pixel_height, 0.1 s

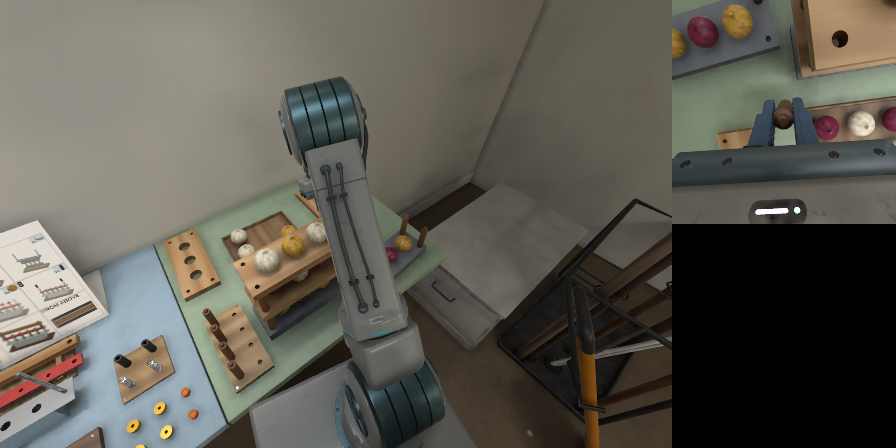R -24 579 579, 19 94 -29, -84 0 -54, 18. Base. Camera 771, 0 73 68, 100 0 0

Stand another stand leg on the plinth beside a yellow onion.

R338216184500520500491
